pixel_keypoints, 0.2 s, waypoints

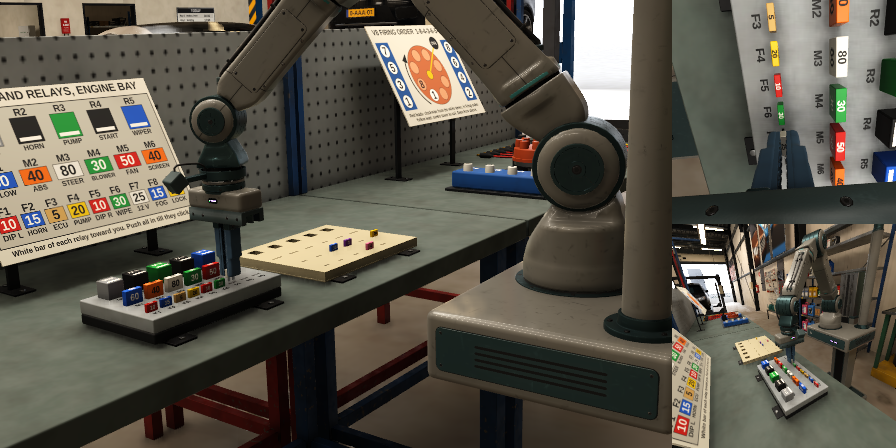R -160 65 1259, 5 98 21, -79 -10 61, 4. Base. Camera 1247, -4 -98 -22

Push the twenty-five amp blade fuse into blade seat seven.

R389450501399567502391565500 B500500500
